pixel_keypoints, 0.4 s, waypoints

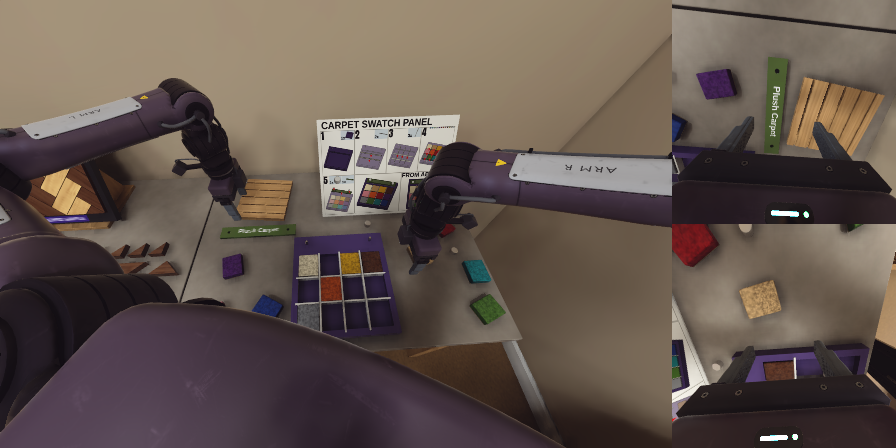R 189 77 580, 0 58 82, 8 81 -58, 85. L -279 -59 647, 0 57 82, -7 -82 57, 85. Base. Head 22 55. Camera 1436, 0 -58 -82

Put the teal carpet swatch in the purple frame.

R662507486626520489644574488 L386421500 B500500500
